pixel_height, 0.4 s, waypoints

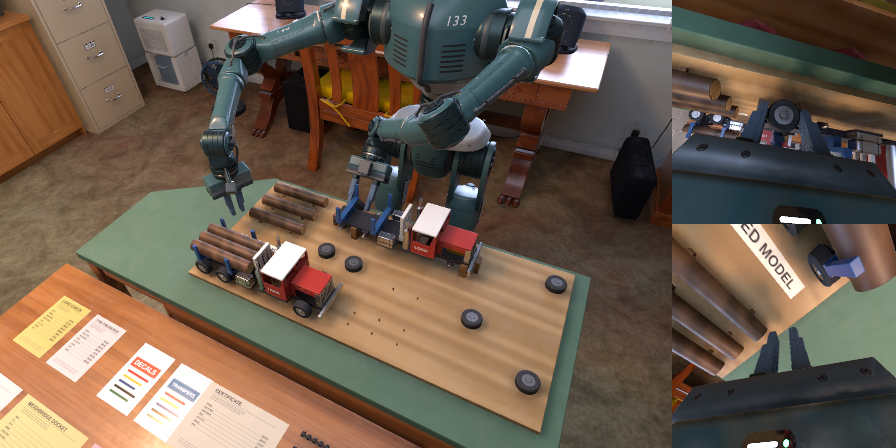R -316 779 885, 0 100 1, -84 1 -55, 16. L 12 798 901, -34 71 -62, 88 0 -48, 43. Base. Camera 845, -4 69 72, 100 6 0

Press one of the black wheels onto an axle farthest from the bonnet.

R239223026499505500500 L358203048500500500489
